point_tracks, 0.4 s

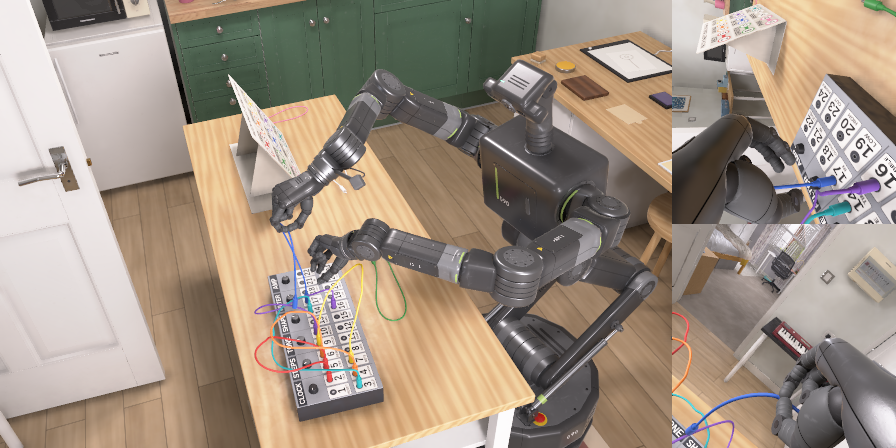R -109 18 1412, -24 84 48, -85 6 -53, 0, tips 17 40 107, 19 51 108, 7 45 63, -10 43 56, -22 42 51. L -40 119 1558, -54 73 41, 24 60 -76, 25, tips 15 -27 124, 24 -67 125, 6 -67 125, -10 -40 66, -22 -39 60. Base. Camera 1213, -6 -77 -63
0: (296.2, 182.9, 1.354)
1: (288.7, 231.0, 1.417)
2: (280.5, 231.6, 1.407)
3: (0.017, 0.040, 0.107)
4: (0.019, 0.051, 0.108)
5: (0.007, 0.045, 0.063)
6: (-0.010, 0.043, 0.056)
7: (-0.022, 0.042, 0.051)
10: (345.6, 236.1, 1.509)
11: (320.4, 278.8, 1.541)
12: (316.3, 266.4, 1.575)
13: (0.015, -0.027, 0.124)
14: (0.024, -0.067, 0.125)
15: (0.006, -0.067, 0.125)
16: (-0.010, -0.040, 0.066)
17: (-0.022, -0.039, 0.060)
base: (0.000, 0.000, 0.000)

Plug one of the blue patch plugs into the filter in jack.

0: (295.8, 183.4, 1.355)
1: (288.3, 231.4, 1.418)
2: (280.2, 232.0, 1.407)
3: (0.021, 0.061, 0.092)
4: (0.024, 0.032, 0.092)
6: (-0.011, 0.042, 0.056)
7: (-0.021, 0.042, 0.051)
10: (345.0, 236.5, 1.509)
11: (320.0, 279.1, 1.542)
12: (315.9, 266.9, 1.576)
17: (-0.021, -0.039, 0.060)
